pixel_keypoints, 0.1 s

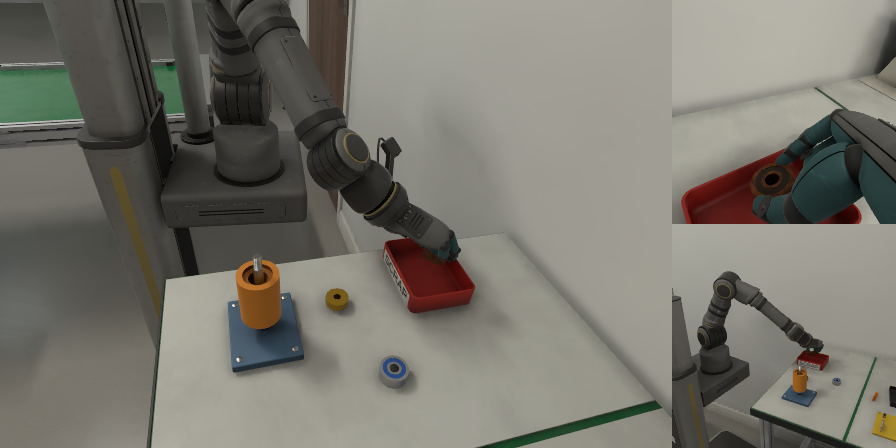R 151 39 625, 33 44 84, 73 44 -52, 19, tips 12 18 104, 13 60 105, 5 38 53. Camera 467, 4 -79 -61

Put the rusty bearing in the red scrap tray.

R583499521590545511603556524t501514497i502486497m500500500
